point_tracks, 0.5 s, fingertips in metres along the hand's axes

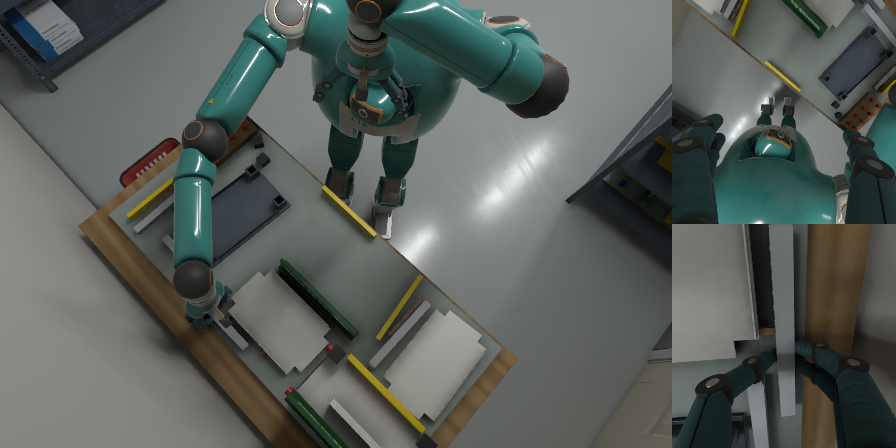R -286 202 1051, -9 42 90, -67 64 -37, 20, tips 0 -19 145, 12 18 147, -12 18 147. L 43 -214 794, -2 34 94, -99 -16 4, 126, tips 0 75 145, 12 -74 147, -12 -74 147. Base. Camera 1092, 1 -34 -94
0: (202.7, 295.8, 0.943)
1: (218.3, 303.9, 1.058)
2: (204.9, 316.3, 1.044)
3 thumb: (0.000, -0.019, 0.145)
4 index: (0.012, 0.018, 0.147)
5 middle: (-0.012, 0.018, 0.147)
10: (365.1, 53.2, 0.681)
11: (318.5, 94.7, 0.797)
12: (400.9, 107.0, 0.791)
13 thumb: (0.000, 0.075, 0.145)
14 index: (0.012, -0.074, 0.147)
15 middle: (-0.012, -0.074, 0.147)
base: (0.000, 0.000, 0.000)

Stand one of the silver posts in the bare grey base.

0: (202.5, 295.9, 0.943)
1: (214.7, 307.2, 1.055)
2: (208.0, 313.3, 1.047)
3 thumb: (0.000, 0.007, 0.133)
4 index: (0.012, -0.003, 0.138)
5 middle: (-0.012, -0.002, 0.138)
10: (364.8, 53.2, 0.681)
11: (318.3, 94.7, 0.797)
12: (400.7, 107.0, 0.791)
